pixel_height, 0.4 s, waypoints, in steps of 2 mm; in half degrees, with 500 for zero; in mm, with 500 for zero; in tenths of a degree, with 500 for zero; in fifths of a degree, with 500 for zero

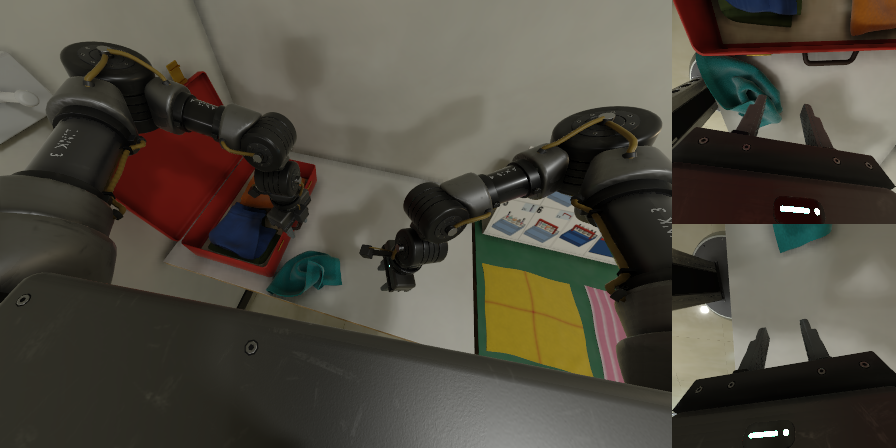R 129 591 199, -15 99 4, -5 -4 100, 44. L -110 550 335, 4 100 4, 52 -6 85, 49. Base. Head 10 58. Camera 1503, 0 85 53, 100 0 0

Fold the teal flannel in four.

R377278448499499506500 L300246467490470494500 B500500500
